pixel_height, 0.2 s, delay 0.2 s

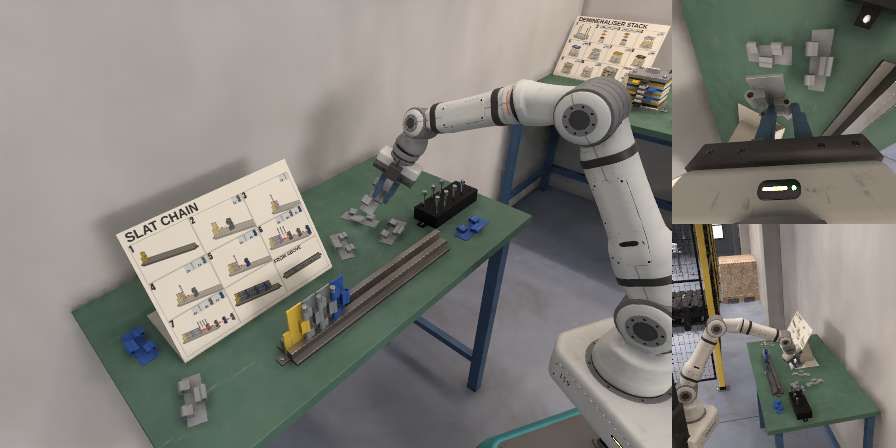R 81 645 1018, -41 91 8, 81 40 -42, 22. Base. Camera 782, -4 58 81, 100 6 0

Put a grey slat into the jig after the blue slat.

R381216139545462488478 B500500500
